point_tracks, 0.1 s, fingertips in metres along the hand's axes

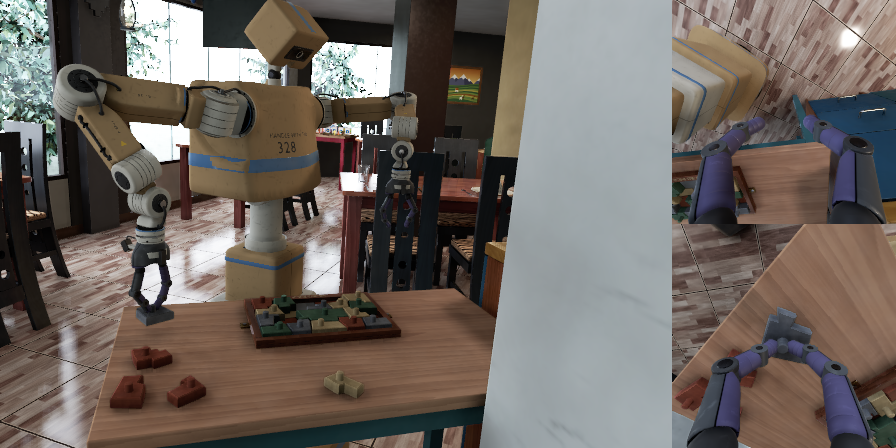R -408 179 1155, -6 97 24, 51 -18 84, 8, tips 0 -14 145, 0 10 146. L 200 -2 1684, -4 97 24, 98 -1 19, 45, tips 0 31 146, 0 -30 146. Base. Camera 1261, 5 -97 -23
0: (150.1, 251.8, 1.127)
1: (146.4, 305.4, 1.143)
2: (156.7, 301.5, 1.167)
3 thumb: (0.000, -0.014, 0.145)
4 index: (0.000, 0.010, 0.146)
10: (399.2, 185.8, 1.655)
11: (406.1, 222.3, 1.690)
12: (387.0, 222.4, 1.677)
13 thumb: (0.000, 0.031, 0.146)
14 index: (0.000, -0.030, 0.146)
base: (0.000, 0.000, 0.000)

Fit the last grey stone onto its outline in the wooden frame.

0: (168.5, 249.0, 1.108)
1: (167.0, 303.1, 1.127)
2: (172.2, 299.9, 1.146)
3 thumb: (0.000, -0.002, 0.140)
4 index: (0.000, -0.007, 0.137)
10: (399.4, 185.9, 1.655)
11: (406.3, 222.4, 1.690)
12: (387.1, 222.5, 1.677)
14 index: (0.000, -0.031, 0.146)
